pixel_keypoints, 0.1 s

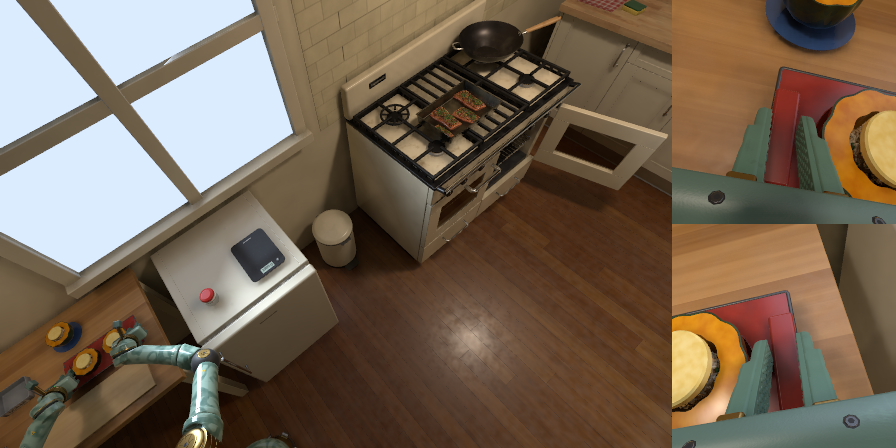R -804 414 1410, -38 -16 91, 78 -58 22, 21. L -1021 575 1347, -39 -16 91, 78 -58 23, 21. Base. Camera 2218, -13 -51 -85

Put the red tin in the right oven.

R293673500296656501301651498 L222752500234722498229727502 B500500500
